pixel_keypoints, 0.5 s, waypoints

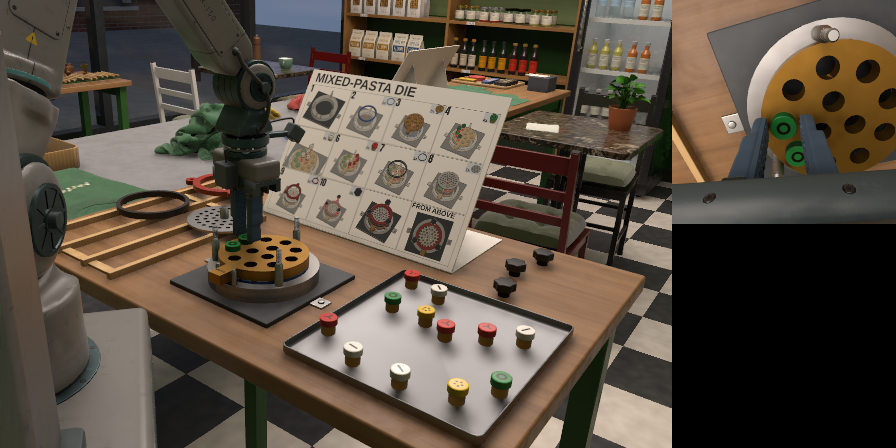R -138 9 978, -4 93 36, 68 29 -68, 27. Base. Camera 437, 3 -93 -36

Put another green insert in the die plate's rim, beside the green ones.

R448362450437474457460490447 B500500500
